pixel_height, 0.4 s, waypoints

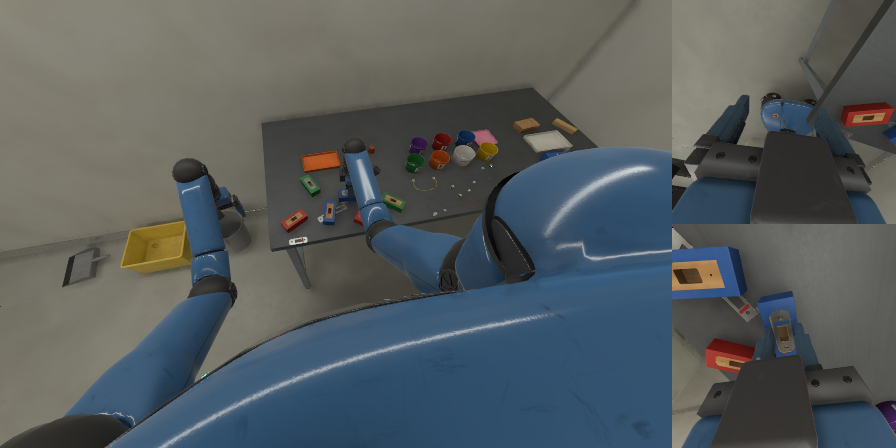R 60 745 574, 0 100 0, -5 0 100, 30. L -375 664 397, 0 100 0, 92 0 40, 94. Camera 788, 0 87 49, 100 0 0

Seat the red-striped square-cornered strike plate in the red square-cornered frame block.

R349191044
